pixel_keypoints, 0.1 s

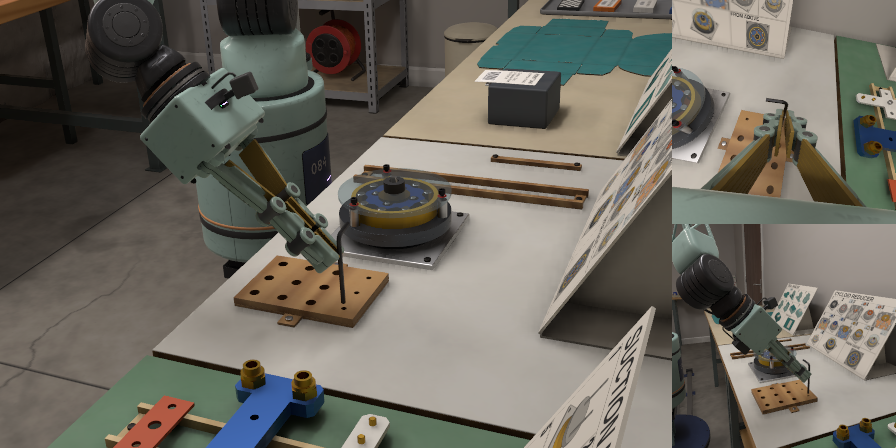R -19 30 1095, 68 73 8, -35 42 -83, 4. Base. Camera 1413, -6 -90 -43

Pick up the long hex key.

R418431502488535500482546503 B500500500
